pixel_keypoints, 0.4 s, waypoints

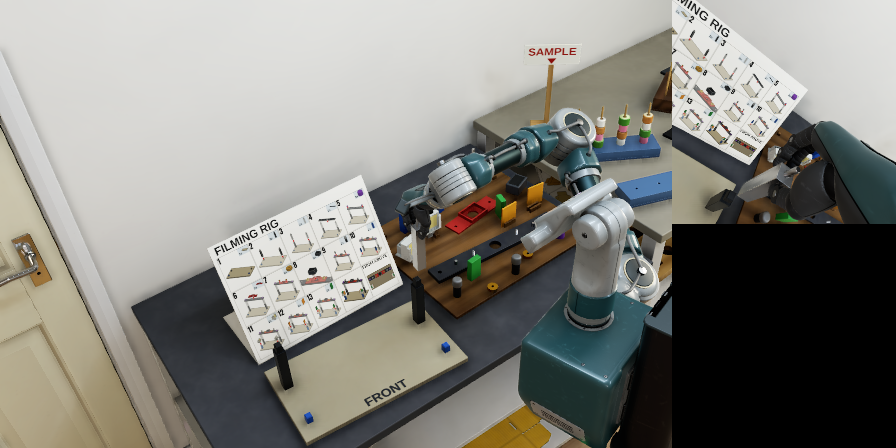R 176 12 1582, 10 74 67, -47 -56 68, 16, tips 16 31 124, 24 62 125, 5 62 126, -10 42 56, -22 42 51. Base. Camera 2085, -11 -76 -64

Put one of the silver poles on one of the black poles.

R575456499580524502574516495t502525491i498489496m500488494r500500500l501499501 B500500500
